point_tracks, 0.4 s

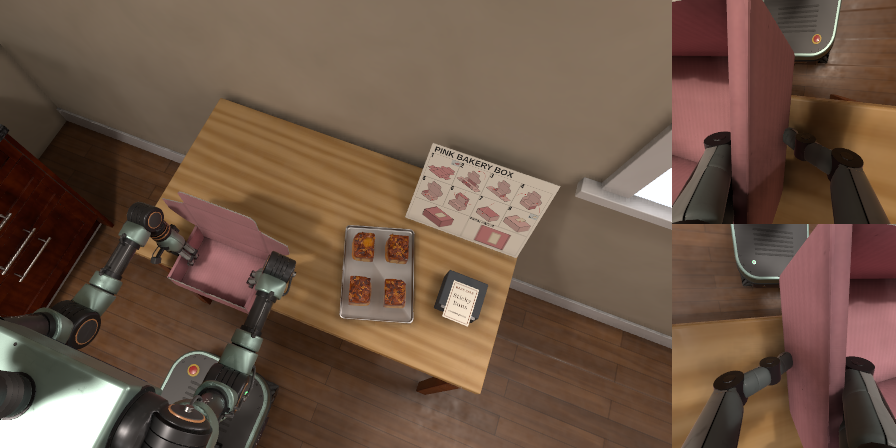R -216 193 1411, -30 35 89, -88 -45 -12, 2, tips 0 2 139, 12 21 146, -12 21 145. L -460 106 1448, 22 54 82, -90 -20 38, 2, tips 0 6 141, 12 -13 146, -12 -13 146. Base. Camera 2208, 1 -37 -93
0: (270.4, 277.5, 1.305)
1: (266.8, 288.7, 1.413)
2: (260.2, 285.5, 1.410)
3: (0.000, 0.002, 0.139)
4: (0.012, 0.021, 0.146)
5: (-0.012, 0.021, 0.145)
10: (166.4, 237.5, 1.350)
11: (183.4, 256.5, 1.452)
12: (189.1, 258.1, 1.443)
13: (0.000, 0.006, 0.141)
14: (0.012, -0.013, 0.146)
15: (-0.012, -0.013, 0.146)
base: (0.000, 0.000, 0.000)

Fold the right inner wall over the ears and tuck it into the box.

0: (269.0, 276.9, 1.305)
1: (264.7, 288.0, 1.413)
2: (258.8, 285.1, 1.410)
3: (0.000, 0.016, 0.130)
4: (0.012, 0.001, 0.139)
5: (-0.012, 0.003, 0.139)
10: (167.6, 237.5, 1.345)
11: (185.0, 256.8, 1.447)
12: (190.1, 258.3, 1.439)
13: (0.000, -0.011, 0.130)
14: (0.012, 0.006, 0.138)
15: (-0.012, 0.006, 0.137)
